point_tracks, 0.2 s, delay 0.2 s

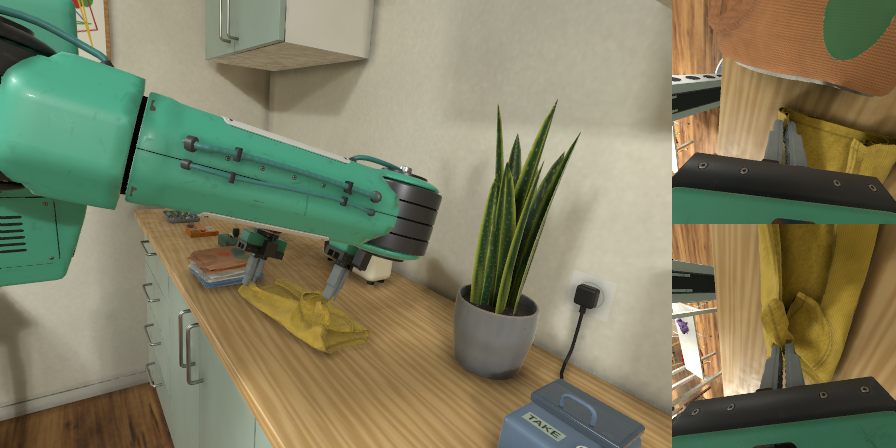R -12 148 847, -43 90 -5, 50 28 82, 5. L -216 141 991, -35 94 2, 71 25 66, 4. Camera 436, 8 -97 -25
0: (353.4, 241.5, 0.854)
1: (326.4, 291.8, 0.837)
2: (332.3, 293.4, 0.858)
10: (265.0, 234.4, 0.989)
11: (252.4, 280.4, 0.999)
12: (244.0, 278.8, 0.983)

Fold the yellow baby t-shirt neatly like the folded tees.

0: (360.0, 256.3, 0.878)
1: (331.6, 304.2, 0.853)
2: (336.0, 305.8, 0.877)
10: (268.9, 238.5, 0.998)
11: (253.8, 283.8, 1.004)
12: (245.0, 281.5, 0.986)
